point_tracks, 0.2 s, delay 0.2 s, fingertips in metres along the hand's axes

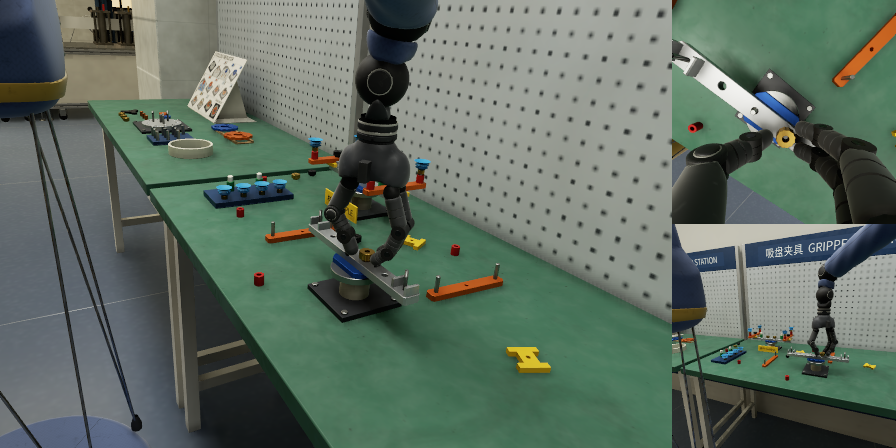R 49 38 808, -6 92 38, 91 21 -35, 27, tips 0 -26 176, 15 23 178, -15 24 178. Base. Camera 446, 6 -92 -38
0: (372.0, 175.2, 0.762)
1: (352.0, 243.0, 0.816)
2: (378.9, 249.4, 0.799)
3 thumb: (0.000, -0.026, 0.176)
4 index: (0.015, 0.023, 0.178)
5 middle: (-0.015, 0.024, 0.178)
base: (0.000, 0.000, 0.000)

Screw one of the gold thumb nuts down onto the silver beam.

0: (372.0, 175.6, 0.762)
1: (354.0, 243.9, 0.814)
2: (376.7, 249.2, 0.801)
3 thumb: (0.000, -0.022, 0.176)
4 index: (0.015, 0.019, 0.178)
5 middle: (-0.015, 0.020, 0.178)
